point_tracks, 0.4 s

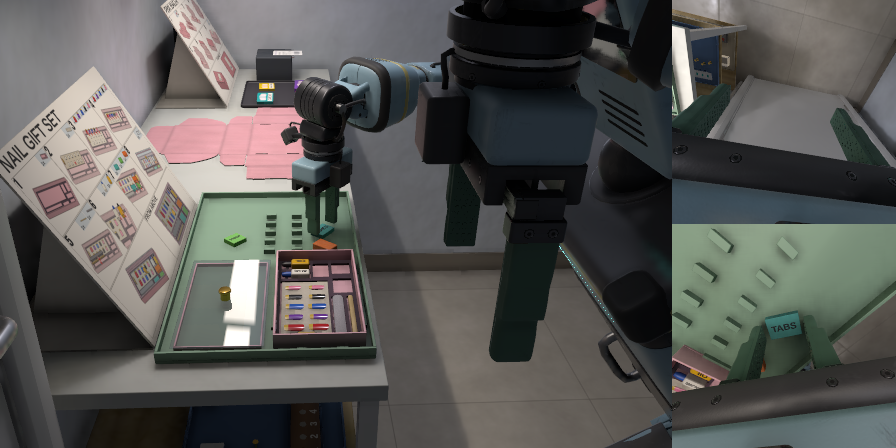R -23 -5 1103, -2 89 46, 55 -37 74, 42. L 88 31 384, -2 89 46, 5 46 -88, 110. Base. Camera 536, 2 -89 -46
0: (322.0, 154.4, 1.048)
1: (311.1, 226.9, 1.080)
2: (331.7, 213.4, 1.126)
10: (510.9, 74.6, 0.328)
11: (514.3, 343.0, 0.326)
12: (458.3, 223.8, 0.441)
base: (0.000, 0.000, 0.000)

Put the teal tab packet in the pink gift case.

0: (321.5, 157.9, 1.050)
1: (311.1, 230.1, 1.082)
2: (331.5, 216.2, 1.128)
10: (510.8, 74.7, 0.328)
11: (514.2, 343.1, 0.326)
12: (458.2, 223.9, 0.441)
